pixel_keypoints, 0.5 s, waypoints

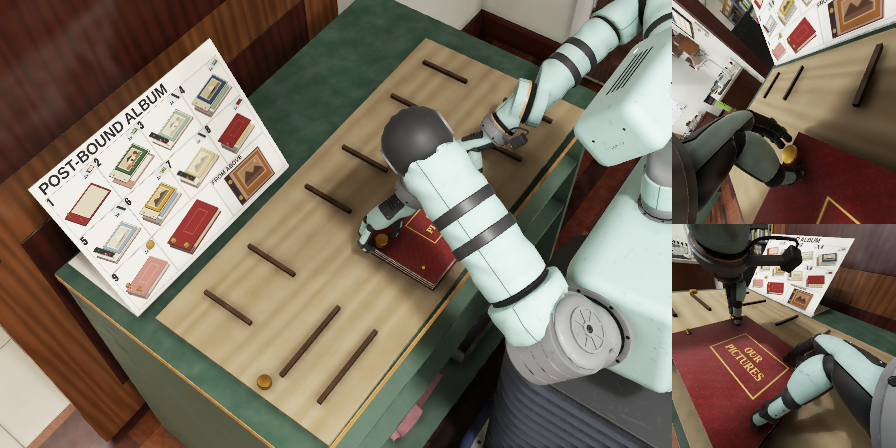R 222 -69 1462, -13 92 37, -96 -21 21, 53, tips 13 -8 104, 13 78 106, 6 36 62. L 82 27 1402, 4 58 81, 88 -40 24, 35, tips 13 -15 104, 20 -63 105, 5 -63 105. Base. Camera 1226, -6 -56 -82

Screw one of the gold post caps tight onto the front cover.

R628352502635449502600440502t500500500i497497500m500500500 L544459500558508502530532499t499501500i500499500m500499500 B500500500
